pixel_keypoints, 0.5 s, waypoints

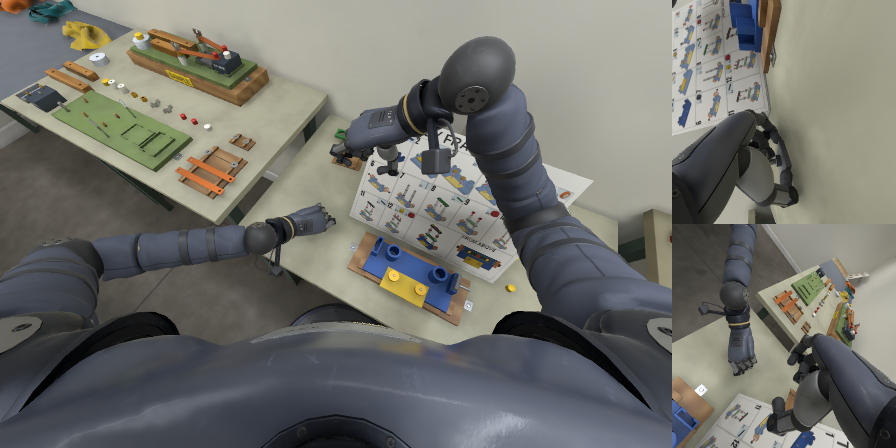R 53 -105 446, 2 36 93, -96 -25 12, 30, tips 16 15 107, 16 78 108, 6 43 74, -10 40 66, -22 39 59. L -61 -22 698, 1 -34 94, -100 2 2, 23, tips 14 -20 106, 16 -73 107, 6 -43 74, -10 -40 66, -22 -39 60. Base. Head 0 63. Camera 612, 0 -45 -89

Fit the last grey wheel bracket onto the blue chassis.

R534345502537421502515413500t500500500i500500500m500500500r500500500l500500500 L473510501474489501483488502t503491498i502511497m500500495r500500495l502500496
